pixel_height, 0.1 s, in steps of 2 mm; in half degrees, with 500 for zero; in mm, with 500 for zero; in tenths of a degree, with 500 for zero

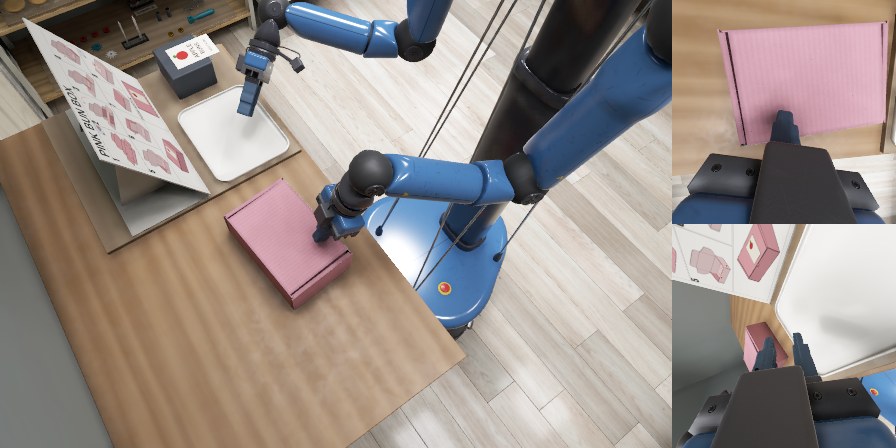R -189 858 727, -31 60 -74, 4 79 62, 26. L -10 870 415, -37 93 -8, -39 -8 92, 0. Base. Camera 1866, 2 89 45, 100 -2 0

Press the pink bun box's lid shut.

R235089504479517502500 L320237492500500500501 B500500500
